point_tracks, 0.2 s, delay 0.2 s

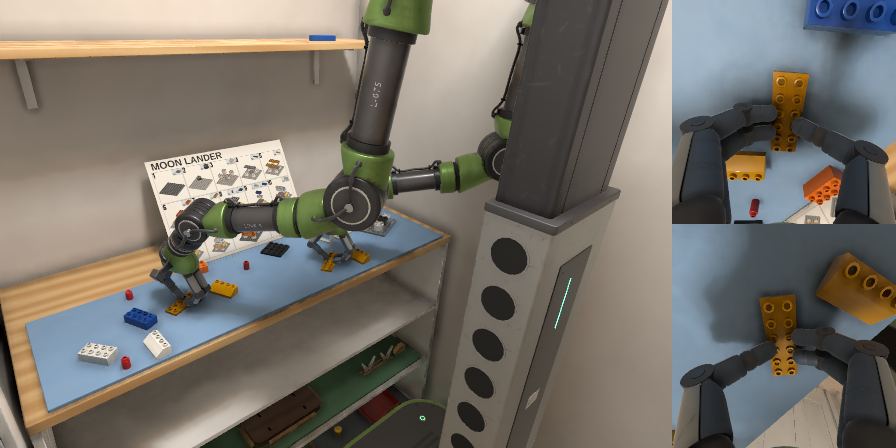R -13 101 1180, -3 90 43, 98 12 -19, 15, tips 0 -16 130, 12 16 131, -12 16 131. L -352 180 998, -3 90 44, -91 -21 36, 15, tips 0 16 129, 12 -15 131, -12 -15 131. Base. Camera 626, 3 -90 -44
0: (331.4, 220.2, 1.128)
1: (324.4, 258.5, 1.183)
2: (336.5, 260.1, 1.176)
3: (0.000, -0.016, 0.130)
4: (0.012, 0.016, 0.131)
5: (-0.012, 0.016, 0.131)
10: (178.1, 255.3, 0.945)
11: (179.2, 297.6, 1.004)
12: (190.7, 301.6, 0.991)
13: (0.000, 0.016, 0.129)
14: (0.012, -0.015, 0.131)
15: (-0.012, -0.015, 0.131)
base: (0.000, 0.000, 0.000)

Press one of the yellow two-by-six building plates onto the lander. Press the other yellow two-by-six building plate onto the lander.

0: (337.5, 200.0, 1.114)
1: (332.8, 239.9, 1.169)
2: (339.7, 241.1, 1.164)
3: (0.000, -0.010, 0.126)
4: (0.012, 0.011, 0.128)
5: (-0.012, 0.011, 0.128)
10: (182.7, 234.3, 0.934)
11: (186.0, 279.0, 0.991)
12: (192.6, 281.3, 0.983)
13: (0.000, 0.010, 0.126)
14: (0.012, -0.011, 0.129)
15: (-0.012, -0.011, 0.129)
